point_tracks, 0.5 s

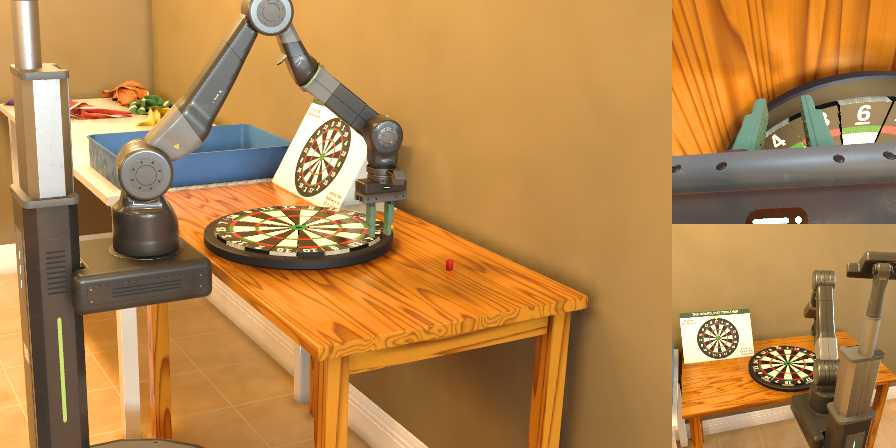R 99 15 2220, -3 96 28, -88 11 -46, 32. Base. Camera 700, 2 -96 -28
0: (380.3, 178.3, 2.186)
1: (388.0, 228.1, 2.231)
2: (368.4, 230.6, 2.208)
base: (0.000, 0.000, 0.000)

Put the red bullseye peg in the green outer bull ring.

0: (435.6, 184.3, 2.153)
1: (442.7, 234.7, 2.198)
2: (423.3, 237.5, 2.174)
